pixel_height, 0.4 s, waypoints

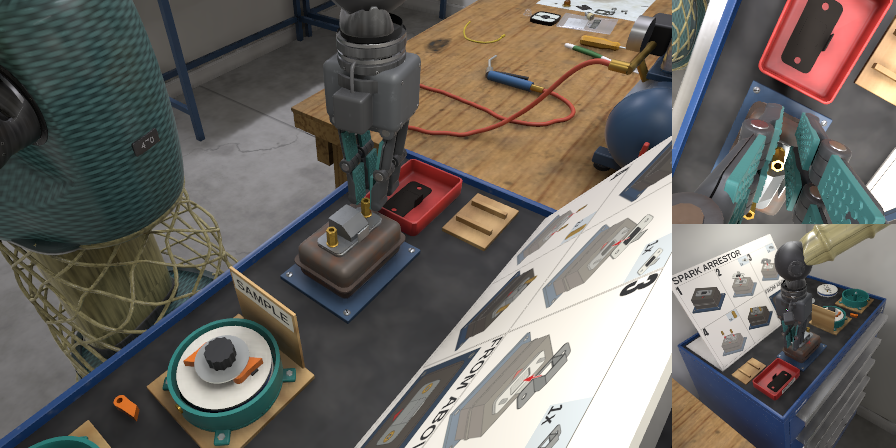R 24 346 452, 1 100 0, 86 -1 -51, 14. Camera 438, -4 67 74, 100 5 0

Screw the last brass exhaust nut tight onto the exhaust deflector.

R375183092500514500486
